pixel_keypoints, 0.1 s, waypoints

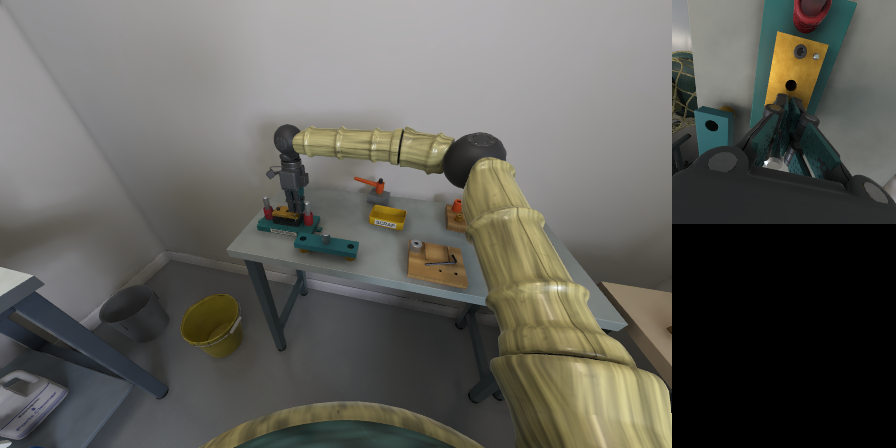R -141 -59 794, -1 82 58, 29 -55 78, 3. Camera 1384, 0 -79 -62

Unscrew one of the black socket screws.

R456426500459477494461470506
